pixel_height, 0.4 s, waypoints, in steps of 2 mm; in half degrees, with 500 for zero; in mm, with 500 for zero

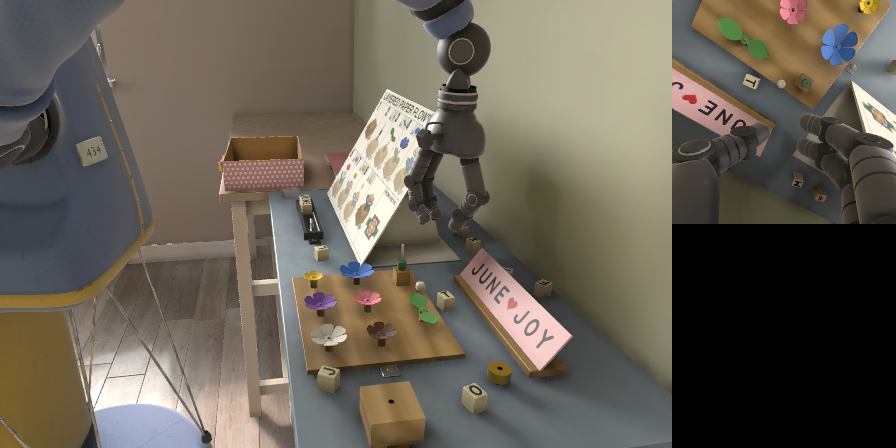R 179 302 779, -3 100 2, -64 -4 77, 32, tips 0 -28 176, 15 27 178, -15 27 178. Camera 1235, 0 38 93, 100 0 0

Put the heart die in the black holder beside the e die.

R481209458497524497501i500501500m500499501
